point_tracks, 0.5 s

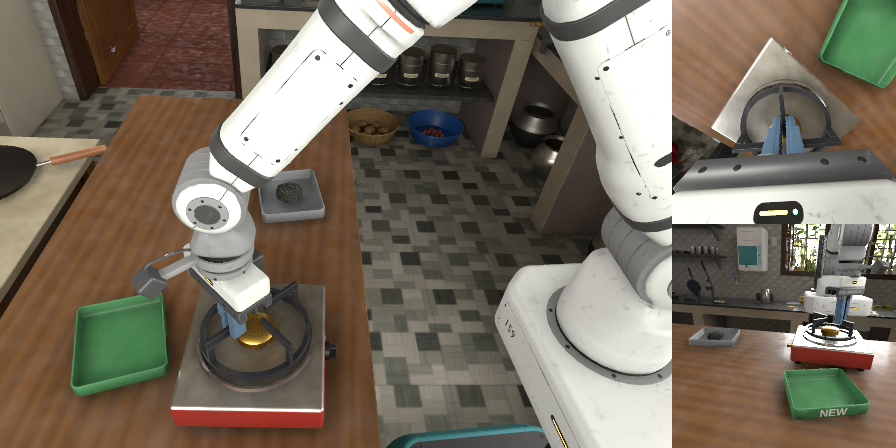R -135 133 622, -5 75 66, -71 -50 50, 6. Base. Camera 642, 5 -75 -66
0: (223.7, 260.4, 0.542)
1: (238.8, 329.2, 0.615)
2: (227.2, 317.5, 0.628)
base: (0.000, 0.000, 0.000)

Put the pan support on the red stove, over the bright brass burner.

0: (224.0, 264.7, 0.546)
1: (237.8, 331.2, 0.620)
2: (228.7, 322.2, 0.630)
